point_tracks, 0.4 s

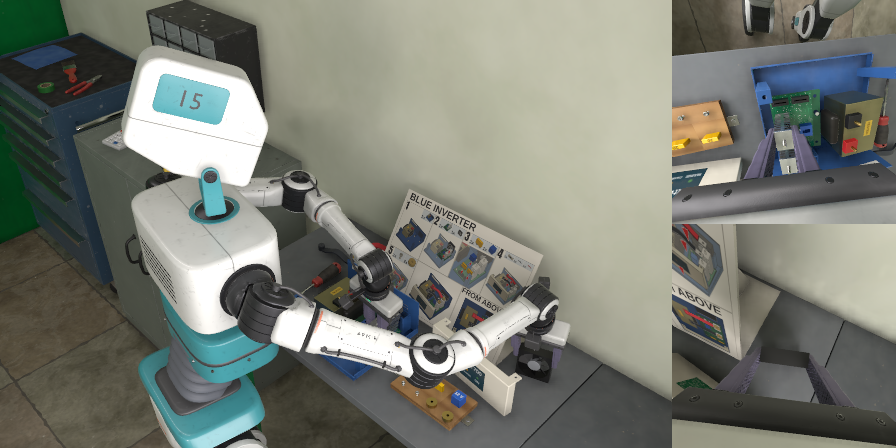R 470 309 1644, 20 58 79, 88 25 -40, 79. L 99 256 1723, 5 64 77, -70 -53 49, 28. Base. Camera 1285, -4 -82 -58
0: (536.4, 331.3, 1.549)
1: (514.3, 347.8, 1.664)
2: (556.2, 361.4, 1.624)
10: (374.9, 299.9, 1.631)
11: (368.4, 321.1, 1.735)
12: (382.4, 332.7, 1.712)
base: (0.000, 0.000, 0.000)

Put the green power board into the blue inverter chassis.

0: (536.4, 331.3, 1.549)
1: (516.3, 348.4, 1.662)
2: (554.0, 360.7, 1.626)
10: (373.1, 295.2, 1.627)
11: (372.2, 321.5, 1.722)
12: (378.1, 326.1, 1.711)
